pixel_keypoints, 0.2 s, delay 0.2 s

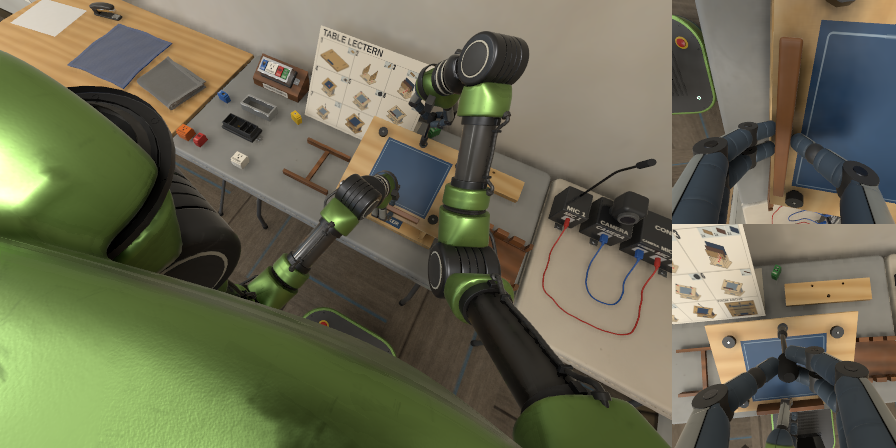R 223 -252 674, 20 13 97, 86 45 -24, 6, tips 0 -12 143, 12 10 145, -12 13 145. L 150 -48 810, 31 31 90, 50 -86 12, 13, tips 0 15 144, 12 -15 146, -12 -15 146. Base. Camera 1602, 0 -41 -91

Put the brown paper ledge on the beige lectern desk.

R599298521589340516597344518t500527485i500473484m500470482 L545447500557462502547485499t500510500i500490500m500491500 B500500500
